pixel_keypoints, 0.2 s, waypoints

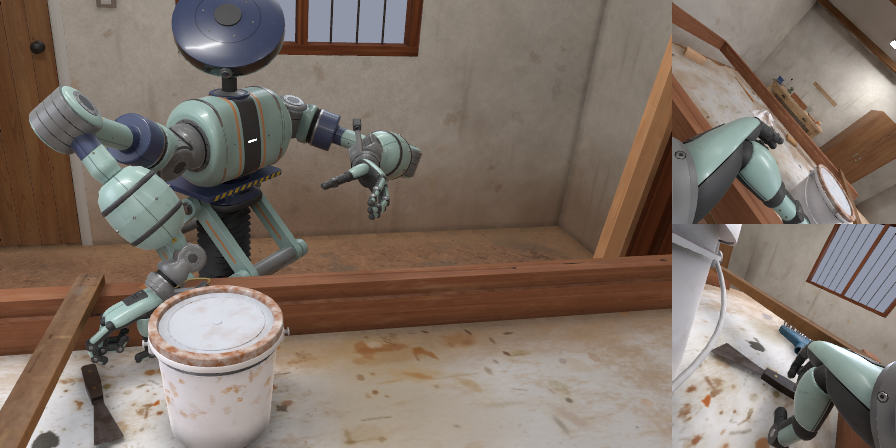R -377 247 1073, -18 97 15, -80 -6 -59, 29, tips 16 16 107, 16 77 107, 6 43 74, -10 40 66. L 27 -60 1244, -63 46 -63, -77 -35 53, 96, tips 15 12 123, 21 -106 124, 4 -107 125, -13 -107 122. Camera 719, 4 -91 -41

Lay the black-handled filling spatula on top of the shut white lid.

R293622499296717501265720497t500500500i500500500m500500500r500500500 L546420500t500500500i500500500m500500500
